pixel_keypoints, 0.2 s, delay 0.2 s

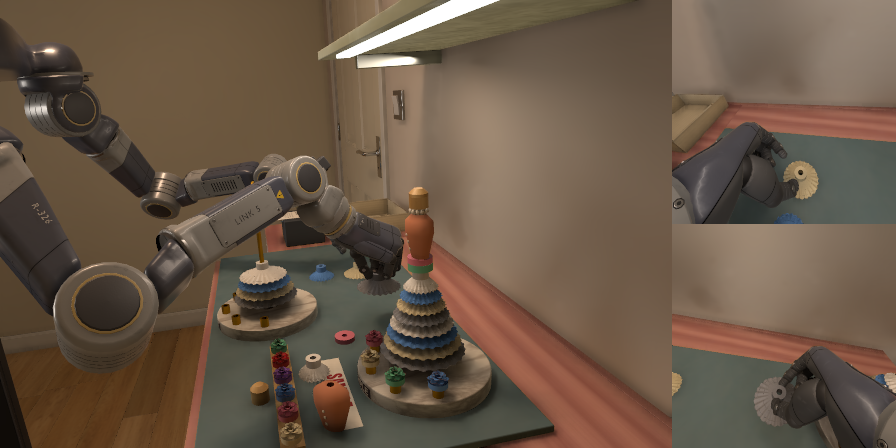R 74 82 806, 9 76 65, 100 -5 -8, 8, tips 15 29 124, 15 61 125, 6 44 68, -9 40 60, -21 40 54. L 33 47 1058, 37 91 -15, -78 22 -58, 20, tips 15 -22 124, 15 -72 126, 7 -43 74, -10 -40 66, -21 -39 59. Base. Camera 1245, -7 -96 -27

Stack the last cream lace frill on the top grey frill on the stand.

R512415484507506484518504488t500509498i501492498m500501497r499501498l500501498 L494457500508532502519526498t500500500i500500500m500500500r500500500l500500499
